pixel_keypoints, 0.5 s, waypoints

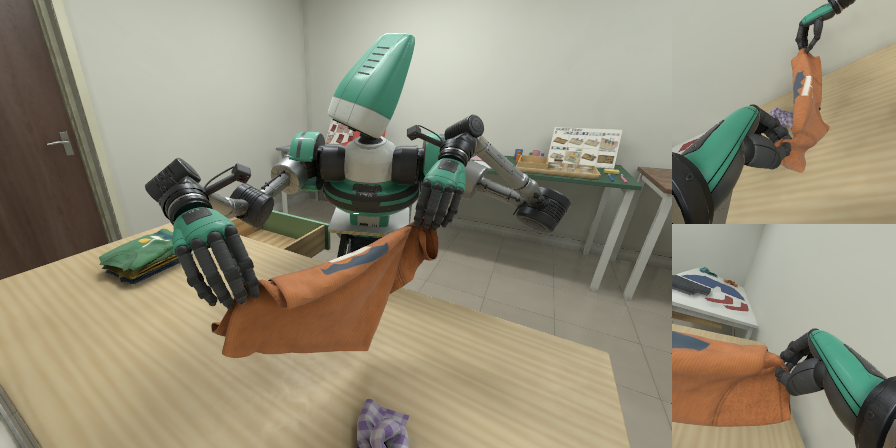R -120 88 415, 43 90 4, 41 -15 -90, 0, tips 17 43 122, 21 59 125, 4 57 125, -12 53 122, -28 55 110. L 178 -6 639, -24 93 28, 39 -17 90, 0, tips 15 -47 121, 21 -59 126, 3 -55 124, -12 -52 122, -28 -54 109. Base. Camera 1286, -1 -92 -38

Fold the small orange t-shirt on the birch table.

R389503457432628437435629423t500512495i499489496m500496498r500501500l500500500 L603413507584495514584498515t502490495i500510496m500504498r500500500l500500500 B500500500
